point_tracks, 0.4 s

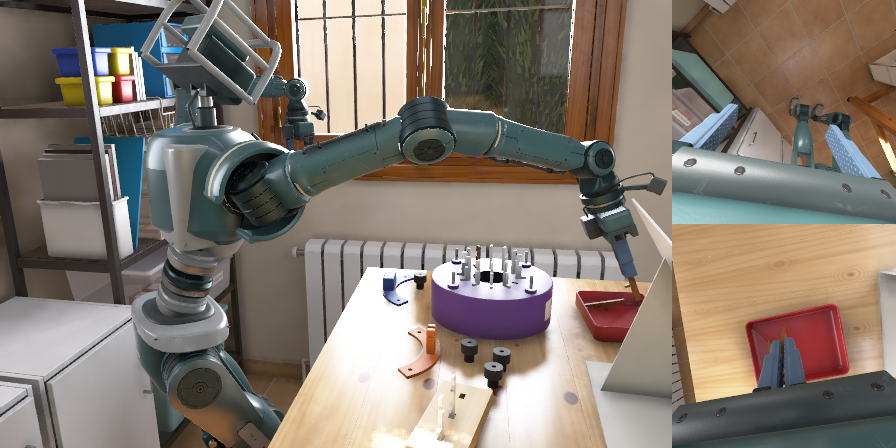R 513 79 1017, 39 90 17, -16 25 -95, 4. L -102 -173 1664, 3 96 27, 48 22 -85, 110. Base. Camera 465, -3 -96 -27
0: (605.4, 205.9, 0.997)
1: (624.8, 265.7, 1.029)
2: (629.1, 270.1, 1.006)
10: (297.3, 120.6, 1.632)
11: (309.4, 165.9, 1.609)
12: (290.0, 159.9, 1.719)
base: (0.000, 0.000, 0.000)

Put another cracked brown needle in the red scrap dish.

0: (607.0, 205.1, 0.987)
1: (627.6, 266.0, 1.015)
2: (631.2, 269.7, 0.996)
10: (297.3, 120.7, 1.632)
11: (309.4, 166.0, 1.609)
12: (290.0, 159.9, 1.720)
